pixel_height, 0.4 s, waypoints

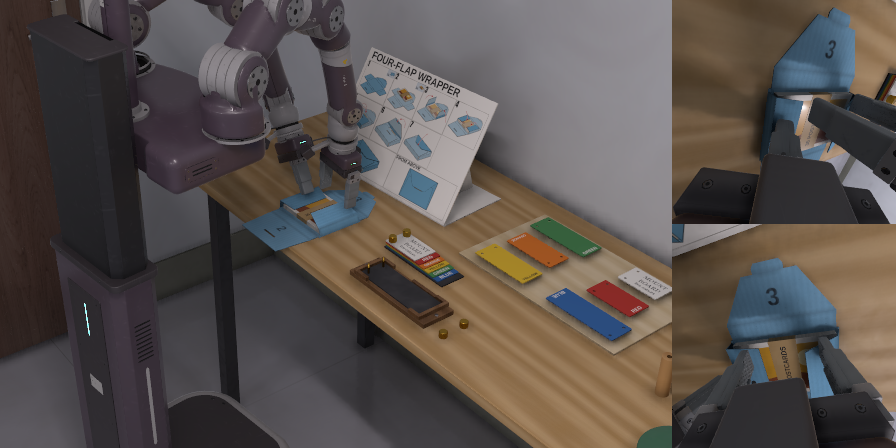R 7 1265 2170, -7 99 7, 60 10 -80, 84. L -66 1278 2212, 30 86 -41, 51 -51 -70, 0. Base. Camera 1312, 0 53 85, 100 0 0

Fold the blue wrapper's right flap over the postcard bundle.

R336199025491500492501 L305190028501500501500 B500500500
